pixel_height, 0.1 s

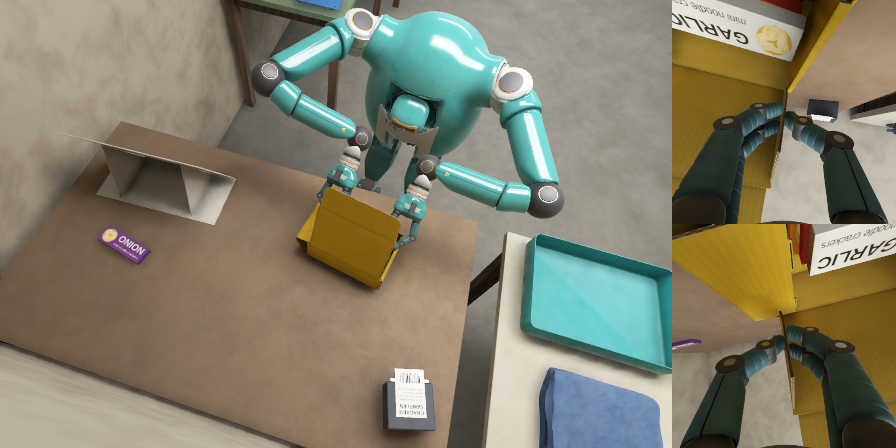R 25 998 572, -38 59 -72, 82 -15 -56, 0, tips 0 -6 145, 12 9 146, -12 9 147. L 218 997 473, -36 58 -73, 93 15 -34, 0, tips 0 6 144, 12 -7 146, -12 -10 146. Base. Camera 1146, 5 88 47, 100 -5 0

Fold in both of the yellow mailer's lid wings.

R326212121485494516500t500512494i500490495m500484493 L394245122479506502501t500488494i500508497m500515494 B500500500
